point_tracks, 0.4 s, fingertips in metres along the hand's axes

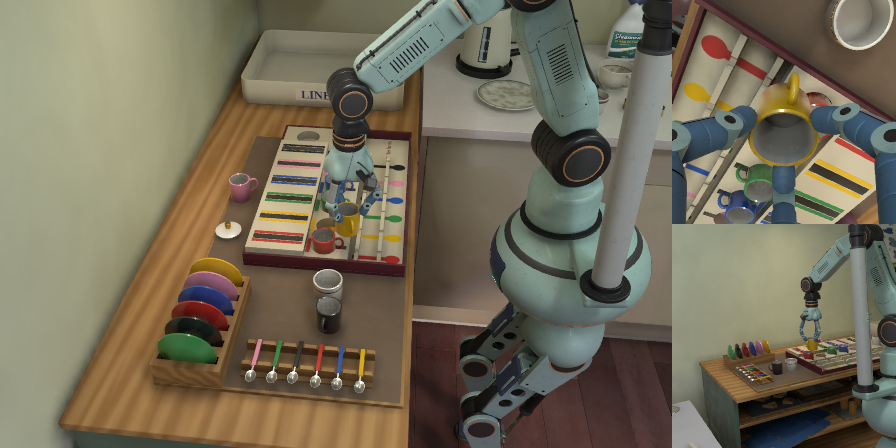R 23 -31 1283, 0 78 63, -100 -5 7, 43, tips 0 -30 146, 25 15 146, -26 15 146. Base. Camera 940, 0 -78 -63
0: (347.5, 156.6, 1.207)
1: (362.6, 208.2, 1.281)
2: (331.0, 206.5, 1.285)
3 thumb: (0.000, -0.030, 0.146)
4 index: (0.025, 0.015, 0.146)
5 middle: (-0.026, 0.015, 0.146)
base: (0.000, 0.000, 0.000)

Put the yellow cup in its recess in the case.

0: (332.9, 142.0, 1.250)
1: (342.0, 187.2, 1.339)
2: (324.1, 196.2, 1.314)
3 thumb: (0.000, -0.019, 0.143)
4 index: (0.012, 0.007, 0.141)
5 middle: (-0.014, 0.008, 0.142)
